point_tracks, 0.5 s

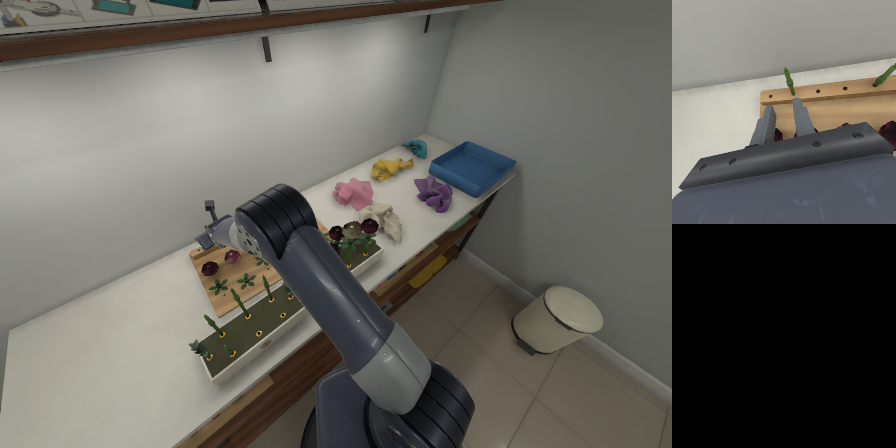R -416 38 822, -57 9 81, 65 -55 52, 27. Base. Camera 774, 0 -69 -72
0: (217.3, 232.4, 0.724)
1: (204.2, 238.5, 0.809)
2: (217.0, 230.5, 0.834)
base: (0.000, 0.000, 0.000)

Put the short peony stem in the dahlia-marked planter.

0: (219.5, 233.2, 0.772)
1: (207.1, 238.5, 0.859)
2: (219.3, 231.1, 0.883)
